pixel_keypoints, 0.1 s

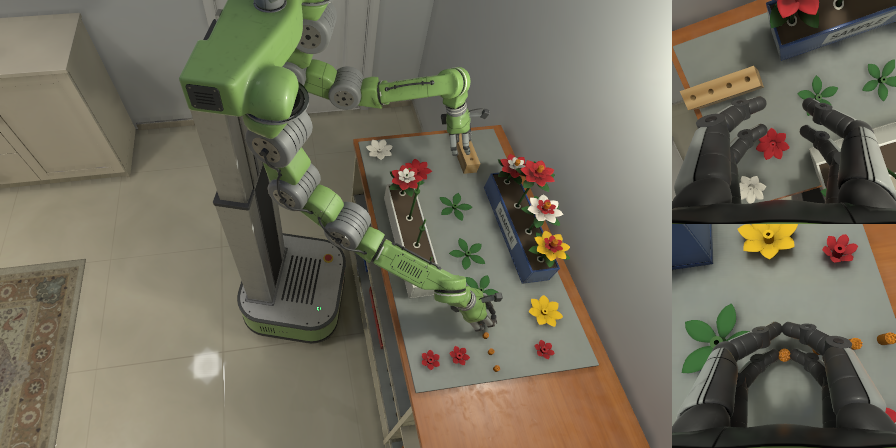R 443 270 1340, 60 42 68, 2 84 -53, 0, tips 18 -9 145, 18 6 144, -18 14 146, -18 -14 146. L 406 -254 1470, 32 56 77, -19 83 -52, 40, tips 18 28 147, 18 -28 147, -18 -28 147, -18 28 147. Base. Camera 1314, 2 -53 -85

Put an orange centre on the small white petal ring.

R633607481t500501500i500499499m500493497r500507497 L620340500624389502625373498t500500500i500500500m500500500r500500500 B500500500
